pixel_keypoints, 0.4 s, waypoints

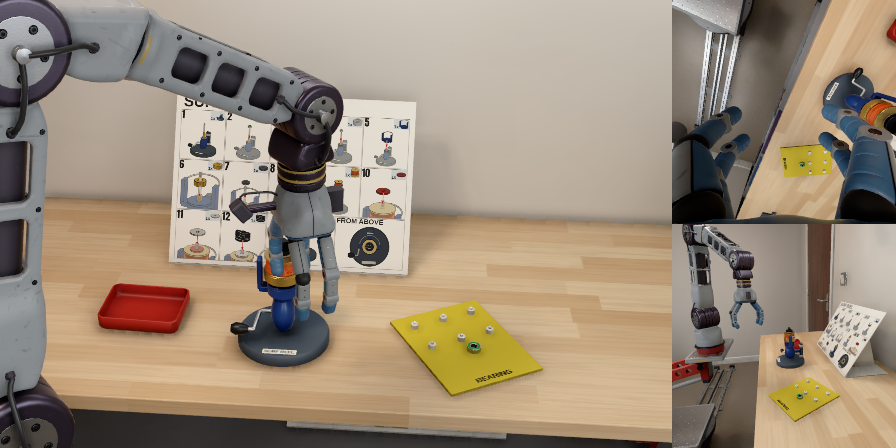R -44 78 1313, -1 87 50, -33 -47 82, 89, tips 18 -55 147, 18 51 147, -18 51 147, -18 -50 147. Camera 952, 1 -87 -50

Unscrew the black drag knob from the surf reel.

R458426552443564562472523539t500512497i500482485m500482485r500518485
